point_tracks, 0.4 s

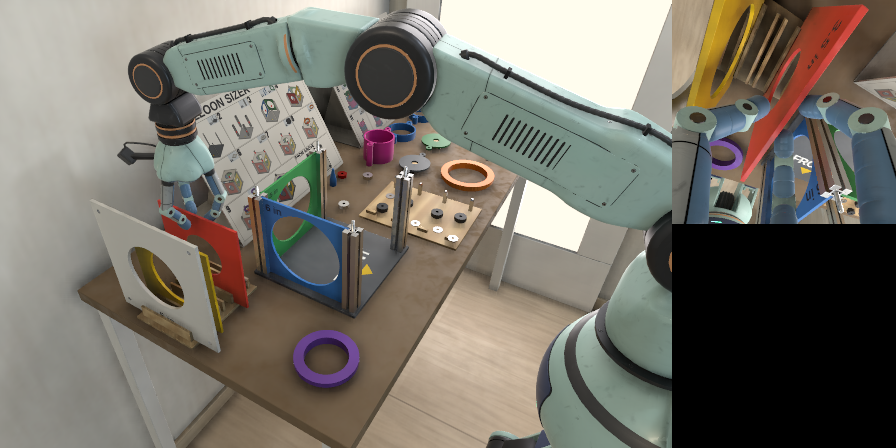R -244 -15 859, 0 80 60, 53 -51 68, 28, tips 0 -22 147, 19 11 147, -19 11 147. Base. Camera 690, 0 -80 -60
0: (181.0, 152.8, 0.786)
1: (183.7, 221.1, 0.843)
2: (203.7, 207.2, 0.875)
3: (0.000, -0.022, 0.147)
4: (0.019, 0.011, 0.147)
5: (-0.019, 0.011, 0.147)
base: (0.000, 0.000, 0.000)

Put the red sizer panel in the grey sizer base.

0: (181.1, 152.7, 0.787)
1: (187.2, 218.7, 0.848)
2: (200.5, 209.4, 0.870)
3: (0.000, -0.010, 0.144)
4: (0.014, 0.008, 0.147)
5: (-0.014, 0.008, 0.147)
